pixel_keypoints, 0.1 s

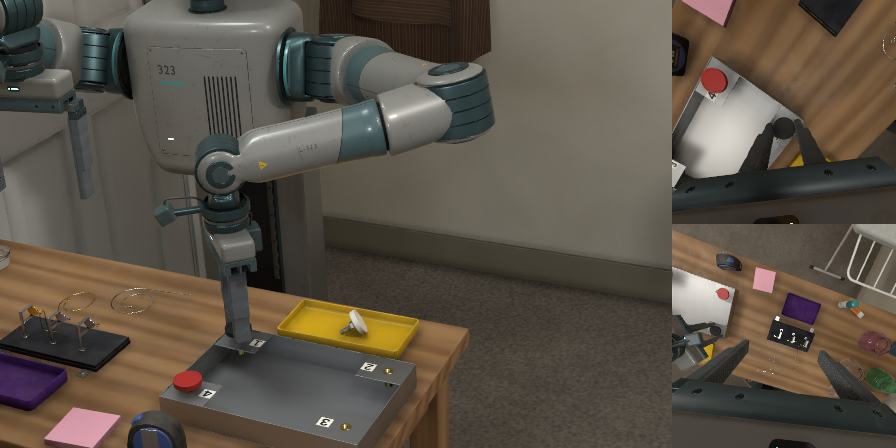R -415 -54 1578, 5 90 43, -96 -7 26, 128. L -144 150 1651, 6 90 43, -32 -40 86, 39. Camera 904, -5 -90 -43

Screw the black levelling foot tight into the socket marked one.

R192321500254446500161437500 L394543500388638499416663501
